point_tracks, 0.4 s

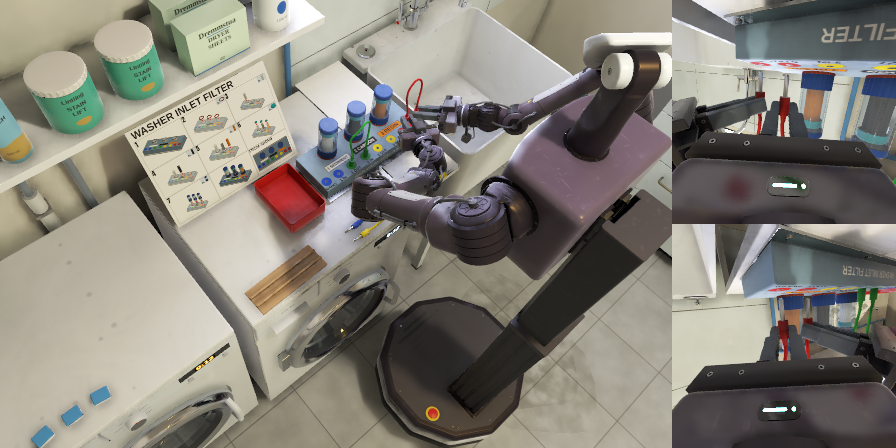R 249 -338 1633, -93 -15 34, -31 81 -50, 13. L 212 -311 1613, -25 -67 70, -97 19 -16, 13. Base. Camera 1320, 5 -51 -86
0: (457.5, 114.1, 1.593)
1: (418.8, 107.1, 1.641)
2: (416.2, 114.9, 1.625)
10: (420.4, 141.7, 1.529)
11: (400.8, 119.7, 1.610)
12: (411.4, 117.9, 1.616)
base: (0.000, 0.000, 0.000)

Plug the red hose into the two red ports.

0: (456.8, 116.0, 1.601)
1: (417.8, 110.6, 1.646)
2: (416.2, 115.3, 1.636)
10: (419.8, 144.5, 1.540)
11: (402.4, 121.5, 1.621)
12: (408.7, 120.5, 1.624)
